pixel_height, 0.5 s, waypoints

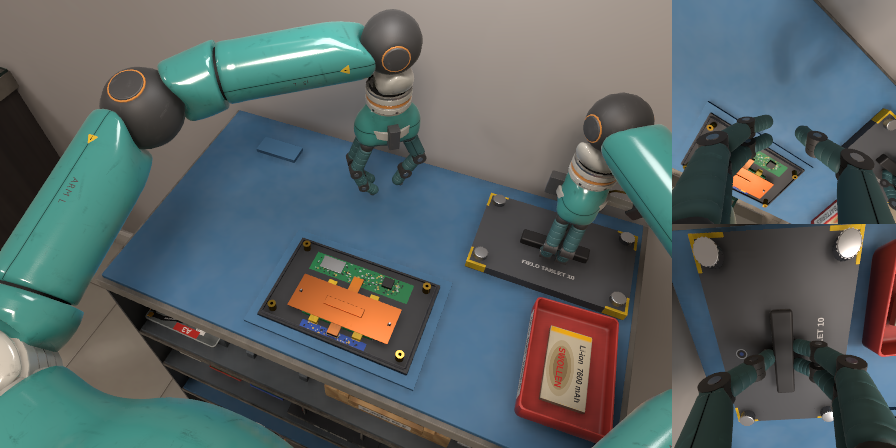R 313 656 464, -1 100 -1, -42 -1 -91, 17, tips 0 -17 145, 12 16 146, -12 16 146. L 53 587 540, 1 100 0, 99 -1 17, 24, tips 0 21 145, 12 -20 147, -12 -20 146. Base. Camera 700, -3 79 61, 100 4 0

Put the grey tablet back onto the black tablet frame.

R553230076500500500486t500514494i500489496m500489496 L384178113500500500501t500501500i500499500m500500500 B500500500
